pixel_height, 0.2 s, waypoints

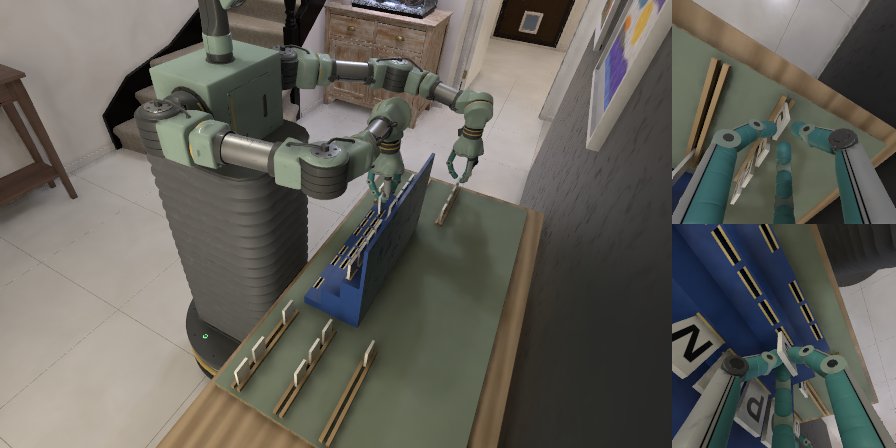R 163 648 840, 5 100 -2, -2 3 100, 2, tips 0 -8 145, 11 6 147, -6 2 146. L 452 717 1055, 4 100 -3, 86 -2 52, 20, tips 0 18 147, 16 -9 147, -15 -9 146. Base. Camera 804, 3 67 74, 100 -4 0

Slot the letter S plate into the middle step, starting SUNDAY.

R383196155500499501498t500511494i481487487m515497492 L460175087500500499501t500500500i500500500m500501500 B500500500
